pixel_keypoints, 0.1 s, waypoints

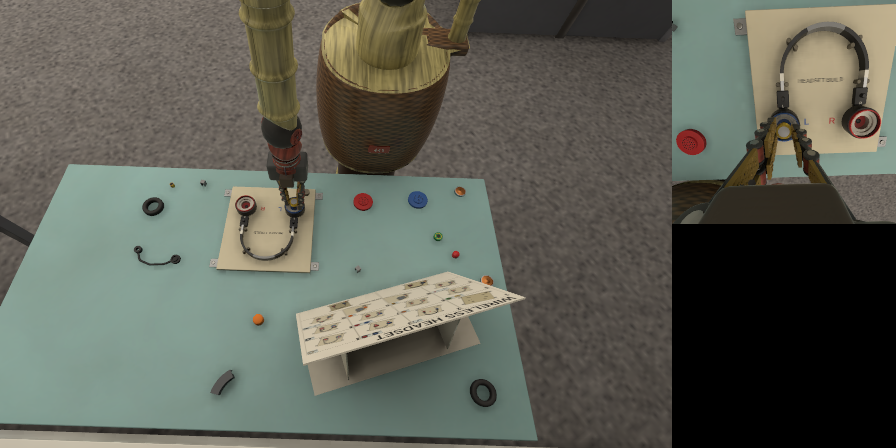R -117 -68 956, -2 46 89, -100 -3 -1, 23. Base. Camera 887, 2 -47 -88

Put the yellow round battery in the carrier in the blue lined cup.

R454426510461463509454464509 B500500500
